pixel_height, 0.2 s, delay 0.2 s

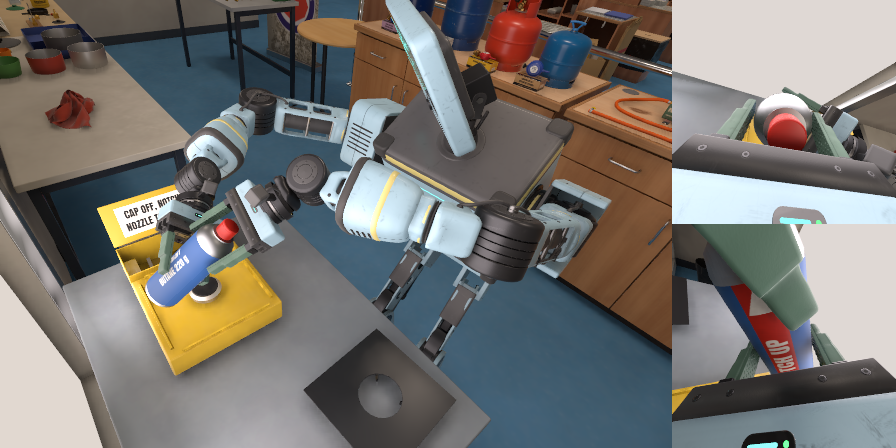R -227 526 450, 10 30 -95, -69 -66 -28, 65. L -182 469 461, -81 49 -32, -50 -31 81, 76. Base. Camera 792, 5 66 75, 100 -8 0

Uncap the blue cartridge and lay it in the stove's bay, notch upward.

R184271269500500500490 L214239337 B500500500
